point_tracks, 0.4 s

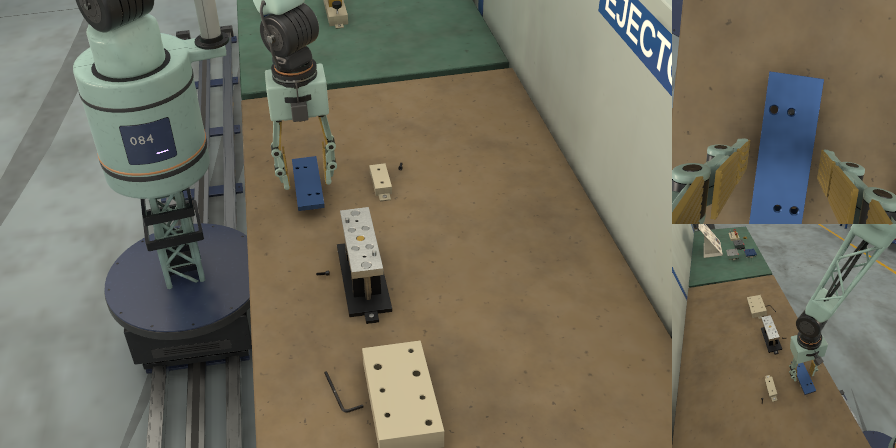R -64 -108 1801, 7 78 62, 99 -13 4, 76. Base. Camera 1944, -7 -78 -62
0: (299.9, 125.9, 1.727)
1: (283.3, 176.0, 1.799)
2: (327.6, 170.4, 1.803)
base: (0.000, 0.000, 0.000)

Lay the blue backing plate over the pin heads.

0: (299.9, 125.9, 1.727)
1: (290.7, 175.1, 1.800)
2: (320.2, 171.4, 1.803)
